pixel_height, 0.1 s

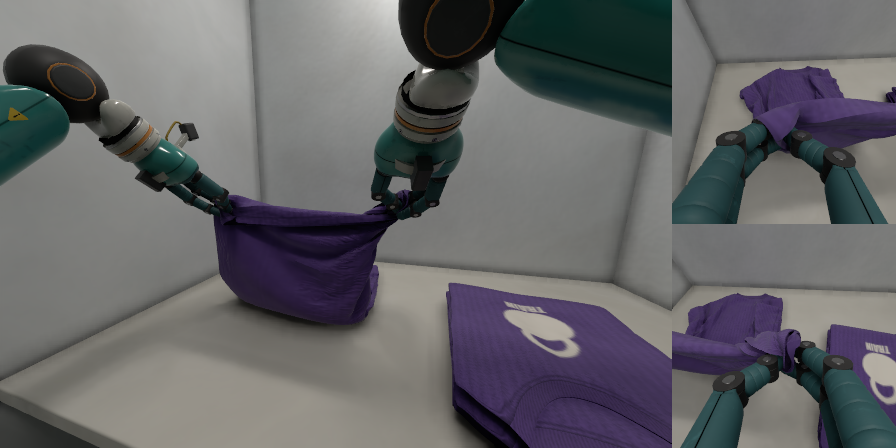R 99 32 340, 10 61 78, 99 0 -13, 0, tips 0 -3 145, 12 4 147, -12 2 146. L -219 41 431, 34 62 71, 91 -1 -42, 0, tips 0 5 146, 12 -4 148, -12 -6 147. Base. Head 5 10. Camera 292, 0 17 98, 100 0 0

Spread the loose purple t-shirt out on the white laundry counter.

R400215246498501500500t500531478i500473483m500476484 L216213237498500501500t500466476i500527483m500526485 B500500500 E500500
